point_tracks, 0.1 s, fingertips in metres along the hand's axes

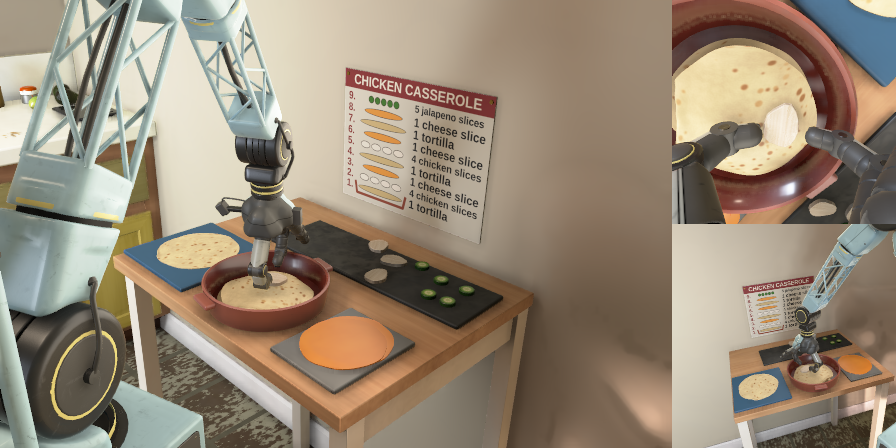R -127 97 1266, 0 87 49, 25 -47 85, 45, tips 0 -35 158, 30 124 157, 0 33 160, -30 125 157. Base. Camera 1496, 2 -92 -40
0: (268.0, 218.9, 1.207)
1: (265.7, 280.9, 1.238)
2: (276.6, 263.1, 1.293)
3 thumb: (0.000, -0.035, 0.158)
4 index: (0.030, 0.124, 0.157)
5 middle: (0.000, 0.033, 0.160)
6 ring: (-0.030, 0.125, 0.157)
base: (0.000, 0.000, 0.000)

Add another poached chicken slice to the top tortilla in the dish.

0: (280.0, 207.6, 1.203)
1: (278.3, 270.4, 1.233)
2: (285.7, 252.5, 1.290)
3 thumb: (0.000, -0.036, 0.158)
